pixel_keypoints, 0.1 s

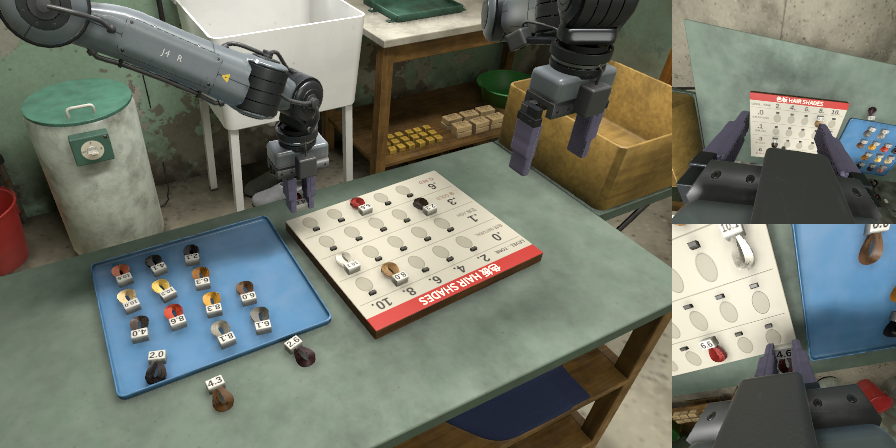R -66 -41 981, -1 79 62, -90 26 -34, 23. L 290 -94 731, -1 78 62, -90 27 -35, 94. Base. Camera 1461, 1 -78 -62

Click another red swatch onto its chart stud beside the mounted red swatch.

R491369516496453512486456519 L737268500 B500500500
